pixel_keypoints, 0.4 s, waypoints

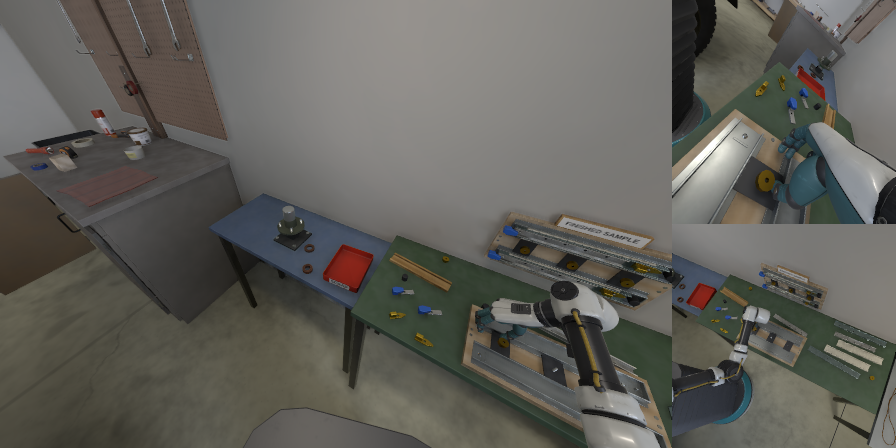R 456 313 647, 0 77 63, -85 -33 41, 40, tips 12 22 124, 24 78 125, 6 77 125, -10 40 66, -21 39 59. Base. Camera 698, 0 -77 -64

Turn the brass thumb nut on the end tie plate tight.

R688643464679685465651664472t501493500i500500500m500500500r500500499l500500499 B500500500
